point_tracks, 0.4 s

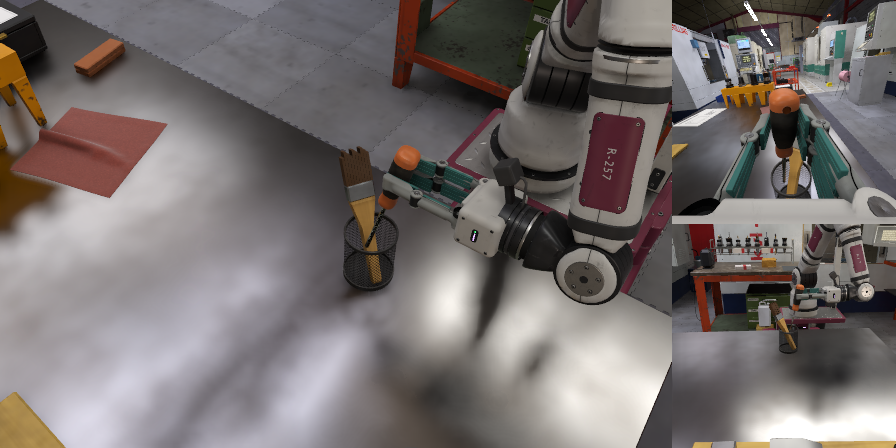R 89 -60 760, -80 -43 43, 60 -52 61, 32. Camera 764, 0 -66 -75
0: (489.3, 216.2, 0.709)
1: (393.5, 186.1, 0.744)
2: (415.2, 167.0, 0.775)

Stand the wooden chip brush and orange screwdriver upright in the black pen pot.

0: (468.9, 246.6, 0.756)
1: (381.5, 215.5, 0.794)
2: (398.7, 199.7, 0.820)
